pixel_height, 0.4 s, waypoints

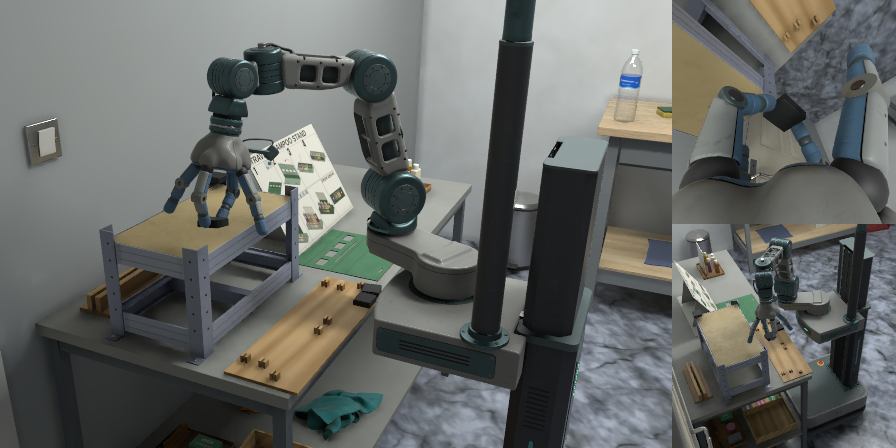R -224 480 1210, -15 97 -19, -36 -23 -90, 36, tips 0 -27 156, 104 0 153, 0 28 157, -98 0 156. Base. Camera 791, 1 38 93, 100 -1 0

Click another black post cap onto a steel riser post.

R165207307506504504485t500522489i496500502m500466480r500500500 B500500500
